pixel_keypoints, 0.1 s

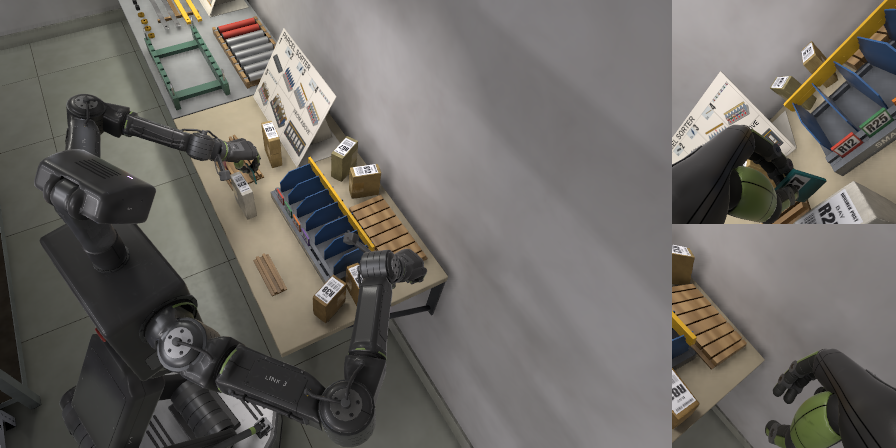R 152 133 1224, -1 58 82, 73 -55 40, 26, tips 15 26 125, 24 67 125, 6 67 125, -10 40 66, -22 39 59. L -267 -171 1571, 3 40 92, -86 48 -18, 0, tips 15 -38 124, 24 -54 125, 6 -53 125, -10 -42 56, -22 -42 51. Base. Camera 1326, 1 -59 -81

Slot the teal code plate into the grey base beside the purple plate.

R567541500556587501567573498t500500500i500501500m500500500r500500500l500500500 L416405480419439480427432481t502488496i499506498m499506497r500498499l500500500 B500500500
